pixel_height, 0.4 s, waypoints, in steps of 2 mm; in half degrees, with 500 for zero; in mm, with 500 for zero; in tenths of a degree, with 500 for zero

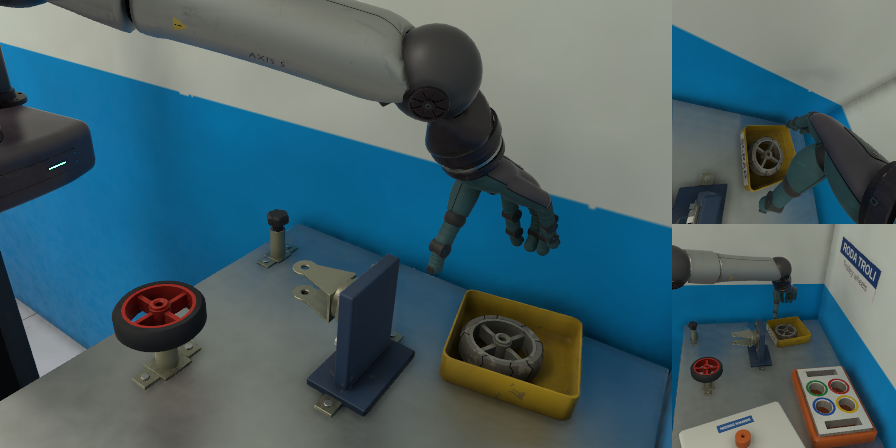R 176 299 492, 1 100 -1, 88 0 48, 96, tips 15 -18 120, 21 109 123, 4 112 122, -13 113 118, -27 107 100. Base. Camera 1286, 2 48 88, 100 -5 0

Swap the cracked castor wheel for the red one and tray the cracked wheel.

R322231505500472501500t500497498i500506497m500503498r500502498l499506496 B500500500
